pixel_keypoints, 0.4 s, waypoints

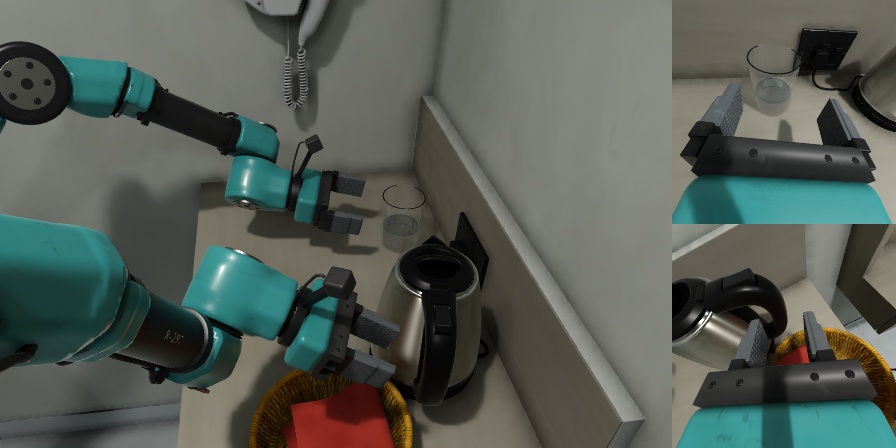R 53 149 635, 90 41 14, -18 64 -75, 45. L 36 -34 983, 98 18 7, -7 66 -74, 94. Camera 667, 2 -79 -61

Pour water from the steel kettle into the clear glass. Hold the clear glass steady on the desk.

R453635504548656512547722509 L455456503522498506520442510
